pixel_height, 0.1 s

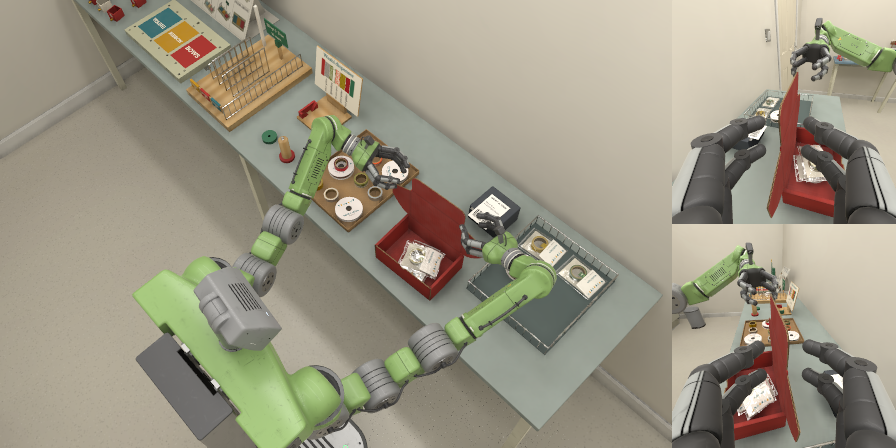R 246 1490 878, -50 31 81, 84 -5 54, 41, tips 18 -29 146, 18 29 146, -18 29 146, -18 -29 147. L 54 1491 1067, 82 31 -48, -52 6 -85, 42, tips 18 29 147, 18 -29 146, -18 -29 146, -18 29 146. Base. Camera 1789, -8 85 52, 100 9 0

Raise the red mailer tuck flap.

R470225296500500499491t500505500i500495500m500496500r500505500 L401175295500500500491t500495500i500505500m500505500r500495500 B500500500
